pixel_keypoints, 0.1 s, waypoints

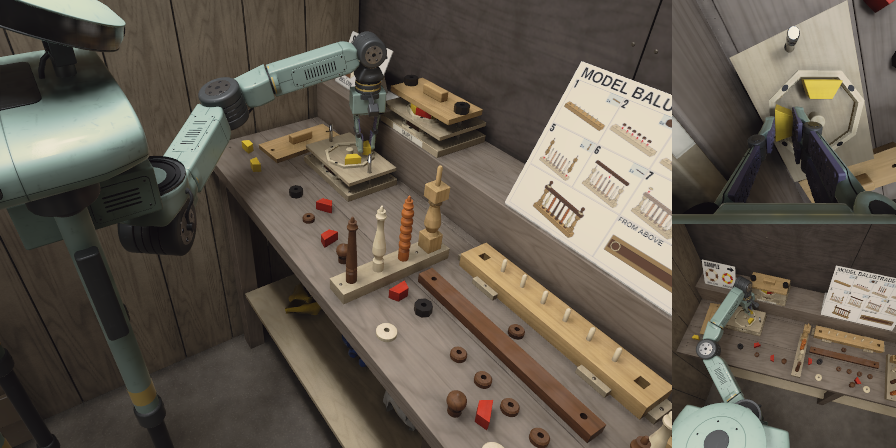R 79 -215 1383, 0 79 61, -99 9 -11, 20. Base. Camera 763, 0 -79 -61

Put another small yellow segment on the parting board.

R530318503532380502525381504 B499500500
